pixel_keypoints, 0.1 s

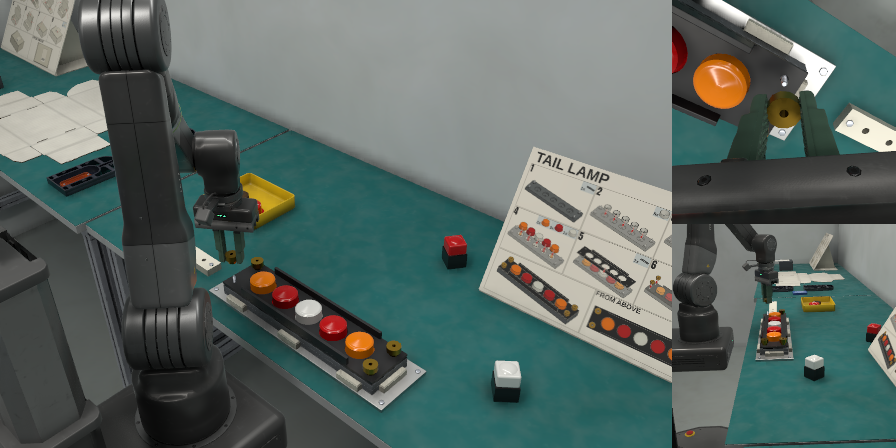R -201 62 1357, 2 83 56, -99 -8 15, 23. Base. Camera 902, -2 -83 -55

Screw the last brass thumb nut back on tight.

R390476505402555506391553504 B500500500
